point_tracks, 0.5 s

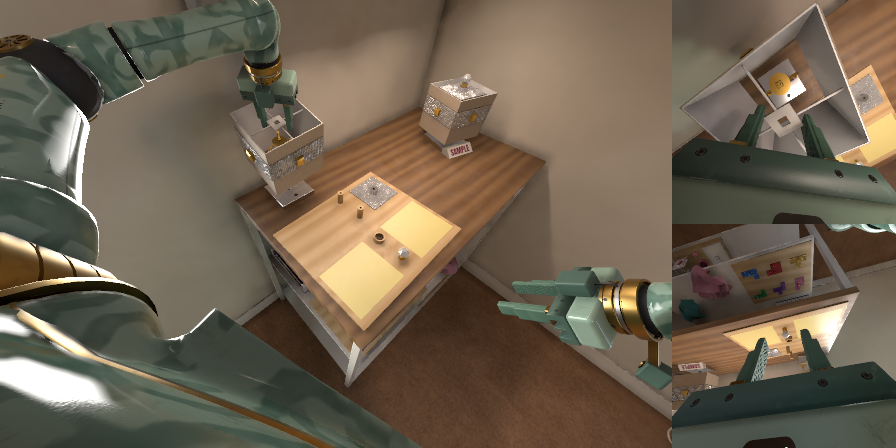R 308 126 419, -39 18 90, -76 50 -42, 46. L -142 -244 590, -4 43 90, 99 11 -1, 50. Base. Camera 571, 0 -63 -77
0: (613.3, 305.3, 0.310)
1: (522.5, 285.0, 0.433)
2: (505.4, 309.1, 0.405)
10: (265.2, 73.2, 0.482)
11: (290.5, 123.7, 0.589)
12: (261.7, 120.5, 0.590)
base: (0.000, 0.000, 0.000)

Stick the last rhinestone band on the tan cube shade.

0: (613.8, 305.5, 0.310)
1: (522.7, 285.1, 0.433)
2: (505.7, 309.2, 0.405)
10: (270.5, 69.0, 0.527)
11: (291.0, 122.6, 0.619)
12: (267.9, 120.9, 0.622)
